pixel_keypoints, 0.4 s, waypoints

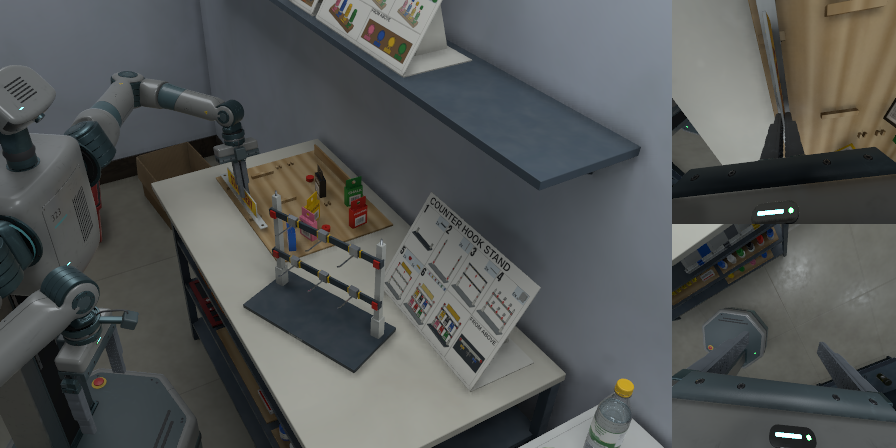R -428 317 1223, 0 80 60, -12 59 -80, 128. L -290 -98 2099, 12 91 41, 88 -29 38, 5. Base. Camera 1999, 0 -80 -60

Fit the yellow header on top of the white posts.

R254689500 L401397498410450497406451499 B500500500
